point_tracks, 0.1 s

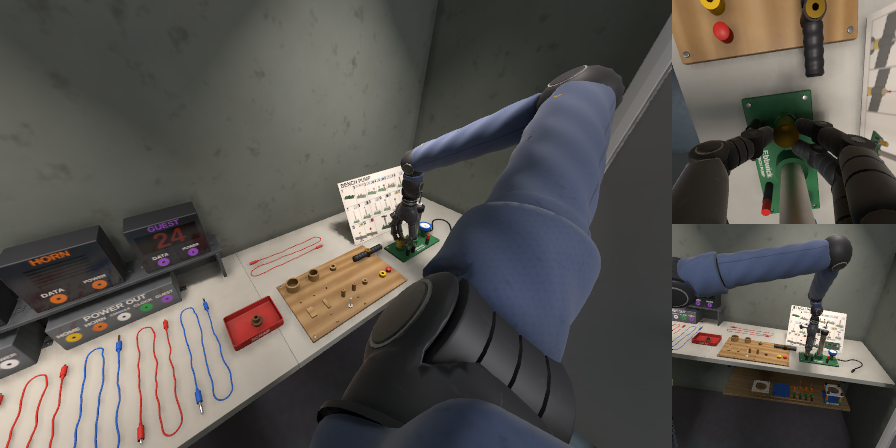R 293 65 1059, 1 83 56, -42 -51 75, 23, tips 0 -24 176, 15 23 178, -15 21 177. Base. Head -57 33. Camera 701, 0 -83 -55
0: (405.5, 214.8, 0.991)
1: (404.3, 240.4, 1.043)
2: (398.1, 235.0, 1.075)
3: (0.000, -0.024, 0.176)
4: (0.015, 0.023, 0.178)
5: (-0.015, 0.021, 0.177)
base: (0.000, 0.000, 0.000)
head: (-1.001, 0.579)

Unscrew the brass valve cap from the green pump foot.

0: (405.8, 214.7, 0.992)
1: (404.2, 238.9, 1.052)
2: (398.4, 236.3, 1.067)
3: (0.000, -0.011, 0.172)
4: (0.015, 0.012, 0.175)
5: (-0.015, 0.014, 0.175)
